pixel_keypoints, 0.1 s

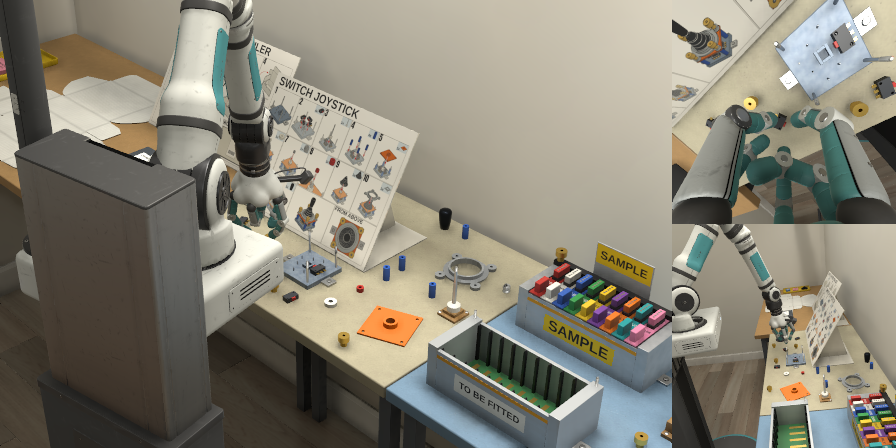R -151 8 2206, 3 77 64, -74 45 -50, 33, tips 0 -26 147, 25 -8 147, -12 -17 93, -16 21 147, -25 -8 146. Base. Camera 2034, 0 -86 -52

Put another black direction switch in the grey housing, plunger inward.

R411447513426506514405526511i499500500m500500500r500501500l500500500 B500500500
